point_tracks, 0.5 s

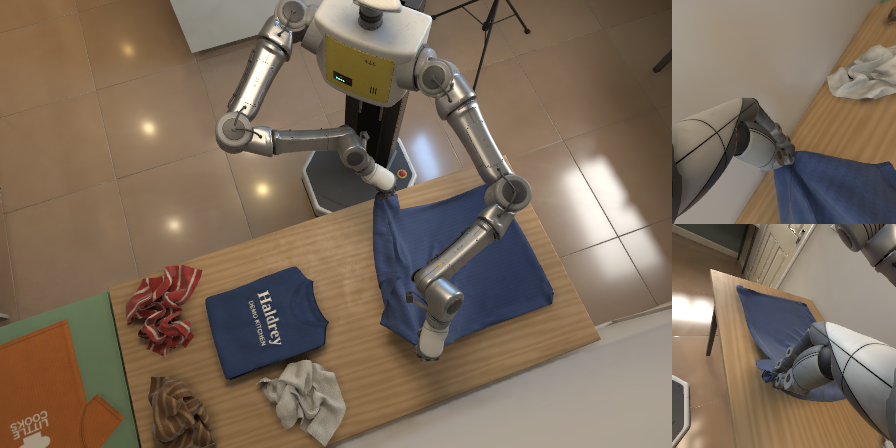R 151 -114 1612, 0 33 94, 91 40 -14, 0, tips 17 40 136, 25 55 136, 6 56 136, -11 51 132. L 243 354 1419, 0 33 94, 17 -93 32, 0, tips 17 -40 136, 24 -54 136, 6 -53 136, -11 -52 132. Base. Camera 2459, 0 -33 -94
0: (384.8, 172.5, 1.499)
1: (378.4, 187.0, 1.613)
2: (384.0, 189.3, 1.611)
3: (0.017, 0.040, 0.136)
4: (0.025, 0.055, 0.136)
5: (0.006, 0.056, 0.136)
6: (-0.011, 0.051, 0.132)
10: (426.9, 341.6, 1.306)
11: (419.9, 342.3, 1.422)
12: (419.1, 349.3, 1.416)
13: (0.017, -0.040, 0.136)
14: (0.024, -0.054, 0.136)
15: (0.006, -0.053, 0.136)
16: (-0.011, -0.052, 0.132)
base: (0.000, 0.000, 0.000)

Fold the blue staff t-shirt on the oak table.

0: (384.5, 175.4, 1.483)
1: (378.0, 190.2, 1.598)
2: (383.8, 192.2, 1.595)
3: (0.021, 0.068, 0.125)
4: (0.021, 0.040, 0.130)
5: (0.006, 0.048, 0.132)
10: (432.7, 360.5, 1.287)
11: (424.9, 359.7, 1.403)
12: (424.5, 367.1, 1.397)
13: (0.020, -0.066, 0.125)
14: (0.021, -0.039, 0.130)
15: (0.006, -0.046, 0.132)
16: (-0.011, -0.052, 0.131)
